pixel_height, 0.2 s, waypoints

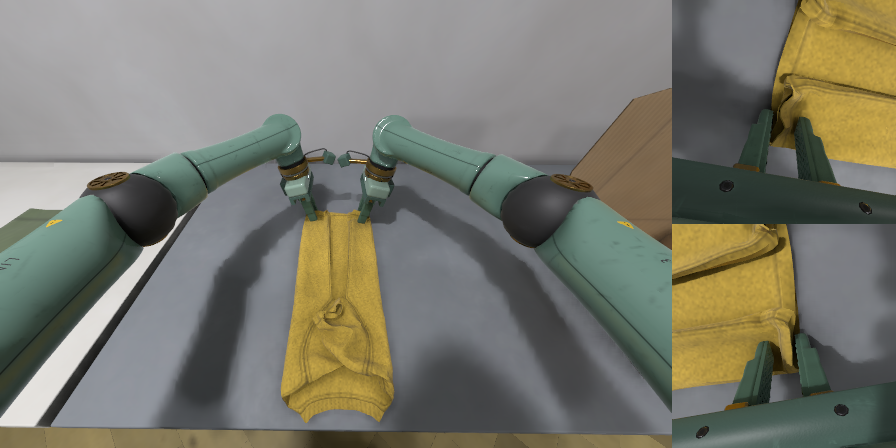R 69 408 441, -23 97 -8, 0 8 100, 23. L -62 406 448, 25 96 -7, 0 -7 -100, 23. Base. Head 0 45. Camera 424, 0 71 71, 100 0 0

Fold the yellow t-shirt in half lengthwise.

R361215015500500500496 L312212018500500500496 B500500500 E500500
